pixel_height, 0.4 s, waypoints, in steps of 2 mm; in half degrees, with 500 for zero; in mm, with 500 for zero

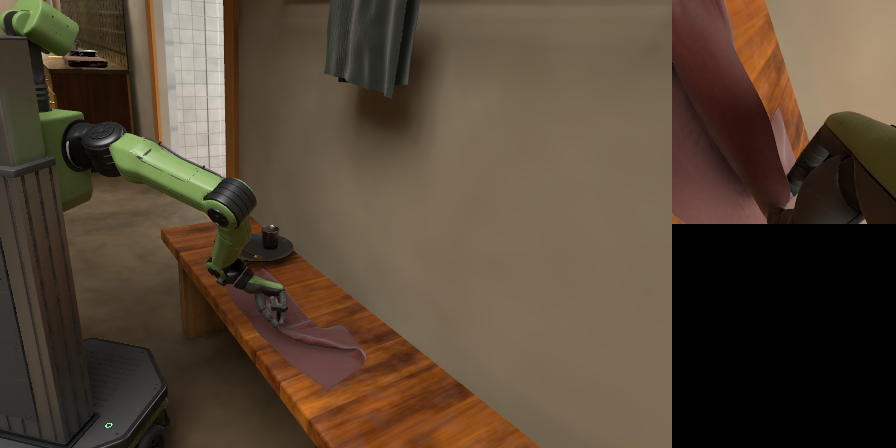R -106 737 1096, 37 76 -53, 86 -7 50, 0, tips 16 40 123, 16 55 123, 7 45 63, -10 43 56. Camera 796, 3 37 93, 100 -7 0

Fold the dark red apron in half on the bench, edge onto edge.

R276326023506503504500t501509497i501492497m500500500r500499501
